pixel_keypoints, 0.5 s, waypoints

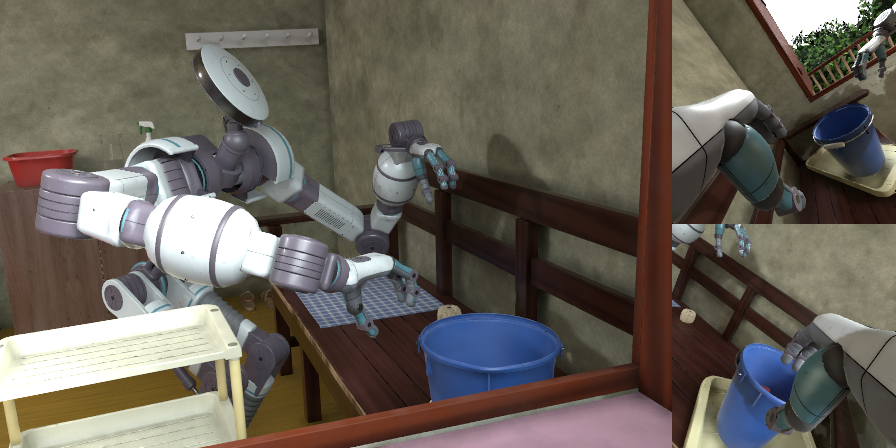R 96 163 1221, 40 78 48, 69 -60 40, 71, tips 21 13 153, 30 104 154, 6 103 155. L 272 -90 1753, 24 93 -27, -29 33 90, 85, tips 21 -5 153, 30 -110 155, 6 -111 155. Camera 817, -6 -97 -22

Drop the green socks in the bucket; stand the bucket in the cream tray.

R518558490527653492558608490t500501500i500499500m500500500 L588388500591460502609436498t500500500i500500500m500500500
